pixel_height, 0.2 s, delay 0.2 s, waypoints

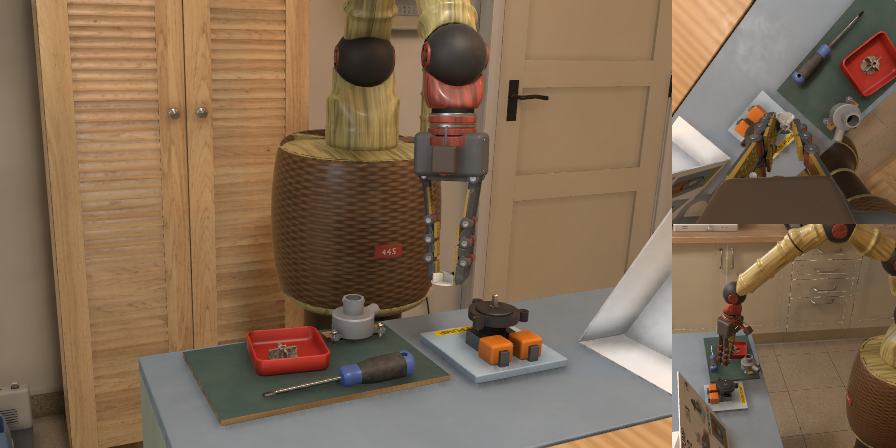R 158 305 948, 1 99 -11, -93 5 37, 25. Base. Camera 445, 0 26 97, 100 -2 0

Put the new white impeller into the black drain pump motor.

R498270125513500501494 B500500500
